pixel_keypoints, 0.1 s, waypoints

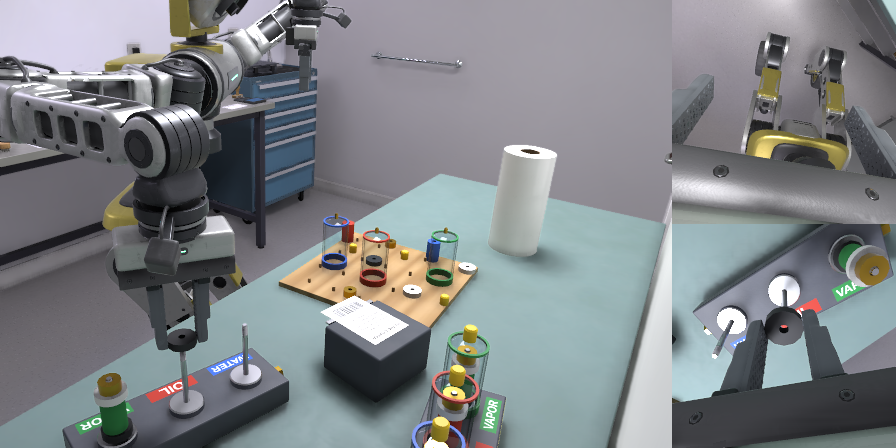R -165 116 579, -5 92 39, -92 12 -38, 30. L -70 -326 1231, -5 92 39, 0 39 -92, 110. Base. Camera 476, 5 -92 -39

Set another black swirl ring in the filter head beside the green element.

R338515504365661501326672507 L470202500 B500500500
